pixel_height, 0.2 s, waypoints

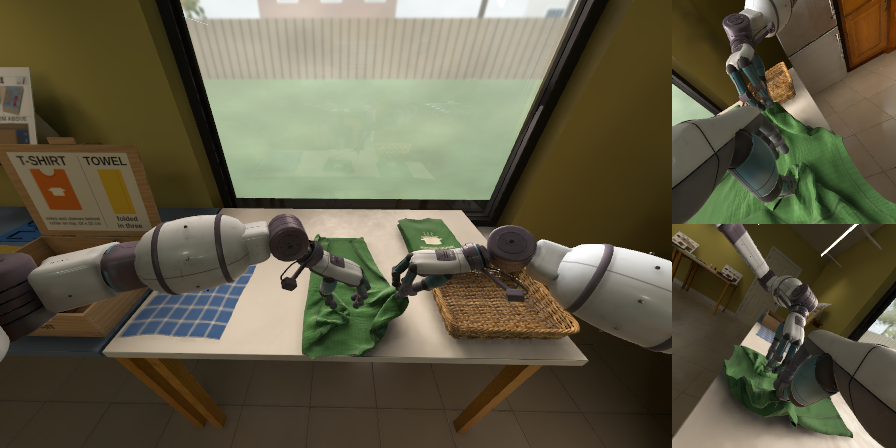R 172 471 375, -42 91 7, -89 -43 14, 0, tips 21 52 154, 32 62 155, 5 63 154. L 23 514 372, 4 100 0, -99 4 -13, 39, tips 21 -28 153, 30 -88 155, 6 -88 155. Base. Head 0 35. Camera 582, 0 57 82, 100 0 0

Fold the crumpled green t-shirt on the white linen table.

R402289111t503528488i497481492m501491496 L334298081500499497501t500500500i500500500m500500500 B500500500
